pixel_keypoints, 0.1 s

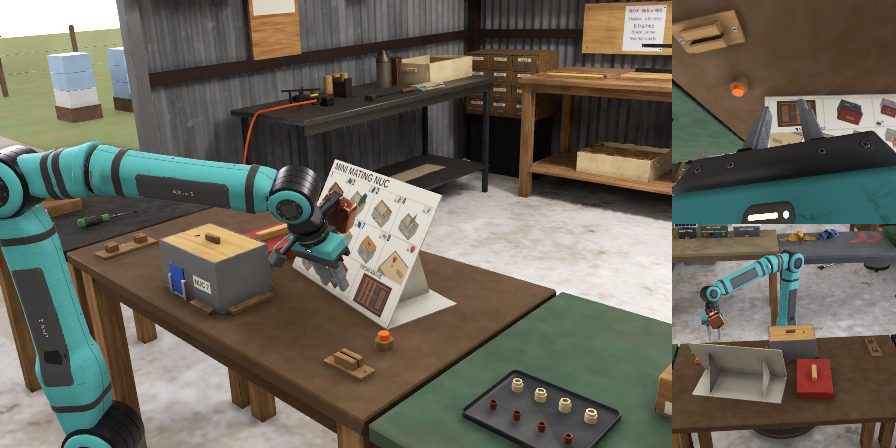R -3 113 1297, 32 74 59, -74 -19 64, 36. Base. Camera 673, -6 -94 -34

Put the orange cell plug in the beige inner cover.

R494539485527614478509600484 B500500500
